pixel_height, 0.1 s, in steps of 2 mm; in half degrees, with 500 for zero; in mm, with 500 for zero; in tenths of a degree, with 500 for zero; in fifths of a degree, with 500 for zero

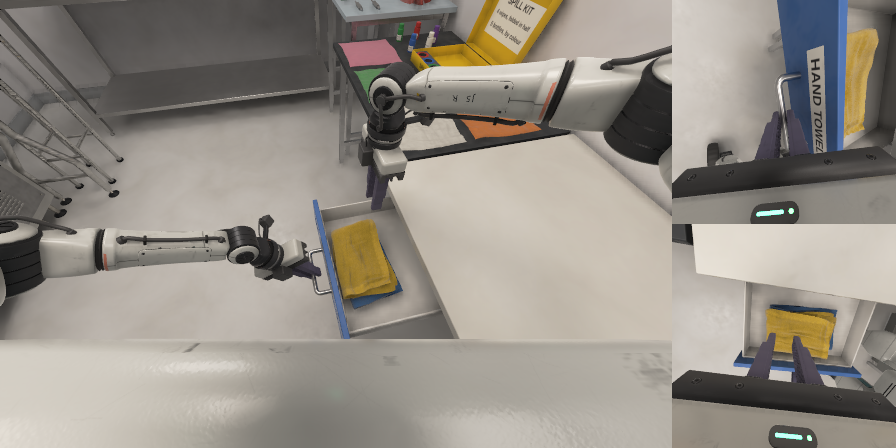R 92 464 371, 1 100 -5, 22 -5 -97, 30. L -63 655 254, 49 87 11, 84 -50 20, 12. Base. Head 0 57. Camera 1347, 0 84 54, 100 0 0

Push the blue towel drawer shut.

R385195456501500500500 L313272346501501500488
